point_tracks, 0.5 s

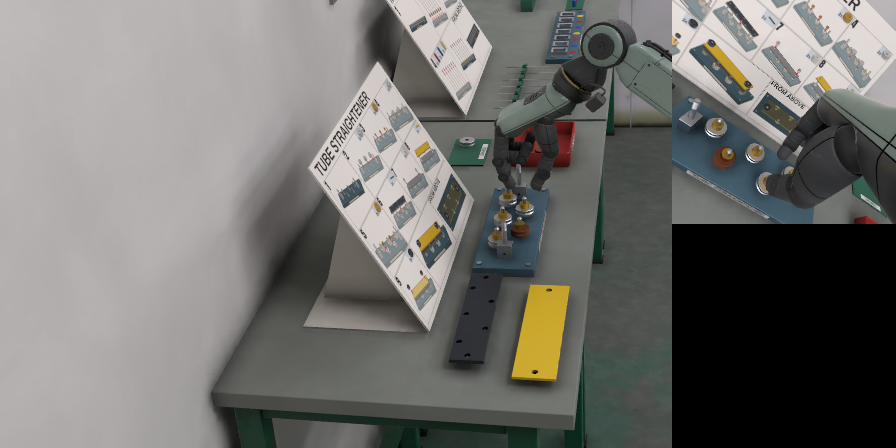R 307 -73 1836, 6 88 47, -97 -7 25, 10, tips 20 35 149, 21 77 150, 8 52 89, -13 48 79. Base. Camera 1749, -11 -88 -46
0: (523.8, 110.6, 1.779)
1: (531.6, 178.9, 1.832)
2: (512.9, 177.9, 1.839)
3: (0.020, 0.035, 0.149)
4: (0.021, 0.077, 0.150)
5: (0.008, 0.052, 0.089)
6: (-0.013, 0.048, 0.079)
base: (0.000, 0.000, 0.000)

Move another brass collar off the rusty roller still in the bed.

0: (519.2, 130.7, 1.733)
1: (527.4, 200.2, 1.786)
2: (508.4, 199.0, 1.794)
4: (0.020, 0.077, 0.150)
